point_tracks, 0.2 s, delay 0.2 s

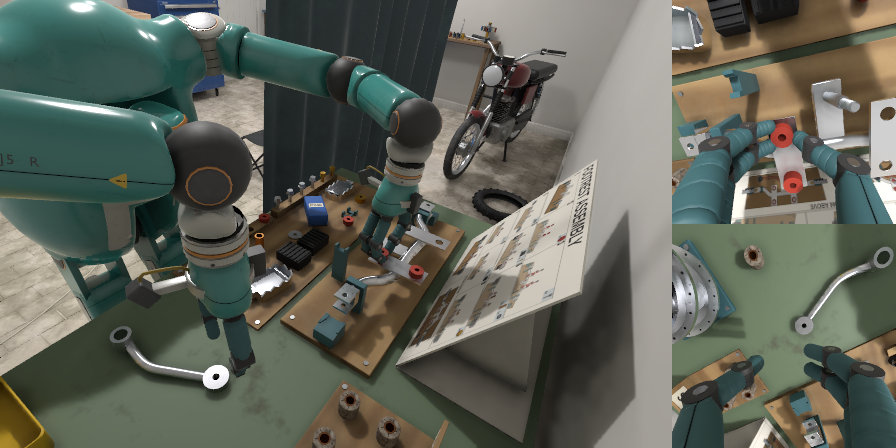R -126 143 435, -9 81 58, -51 -54 67, 43, tips 0 -31 146, 12 29 146, -12 29 147. L 86 46 663, -13 82 56, 74 -30 60, 16, tips 0 17 146, 12 -17 146, -12 -16 146. Base. Camera 1346, 9 -81 -57
0: (219.3, 268.5, 0.365)
1: (237.6, 364.0, 0.414)
2: (220.9, 323.8, 0.456)
3: (0.000, -0.031, 0.146)
4: (0.012, 0.029, 0.146)
5: (-0.012, 0.029, 0.147)
10: (397.3, 191.1, 0.596)
11: (389.2, 245.0, 0.674)
12: (376.0, 252.0, 0.652)
13: (0.000, 0.017, 0.146)
14: (0.012, -0.017, 0.146)
15: (-0.012, -0.016, 0.146)
base: (0.000, 0.000, 0.000)

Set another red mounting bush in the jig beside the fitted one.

0: (219.3, 268.4, 0.365)
1: (237.6, 363.9, 0.414)
2: (220.8, 323.6, 0.456)
10: (396.6, 186.4, 0.590)
11: (391.7, 240.1, 0.672)
12: (374.2, 249.4, 0.644)
13: (0.000, 0.023, 0.146)
14: (0.012, -0.023, 0.146)
15: (-0.012, -0.022, 0.146)
